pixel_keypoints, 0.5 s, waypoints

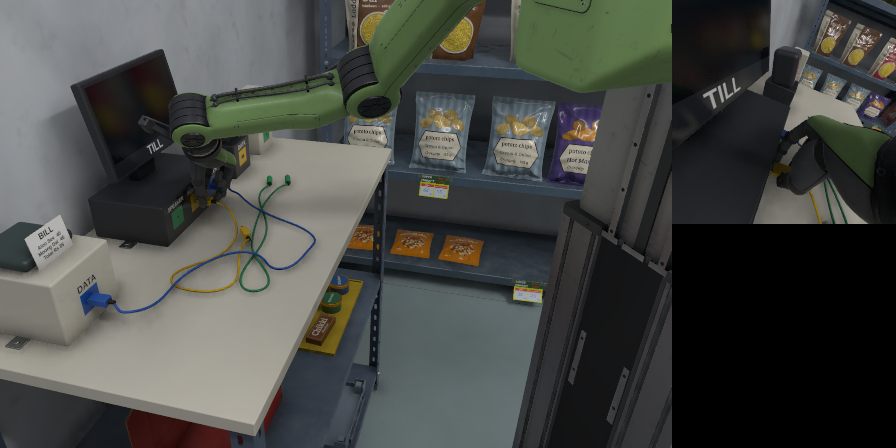R -250 -51 1092, -22 83 51, 33 -43 84, 11, tips 10 35 124, 28 59 125, -1 62 124, -10 44 56. Base. Camera 539, 0 -87 -49

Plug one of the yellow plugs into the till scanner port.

R371370496359458499365452491t512545474i492480491m506480490r500500500 B500500500
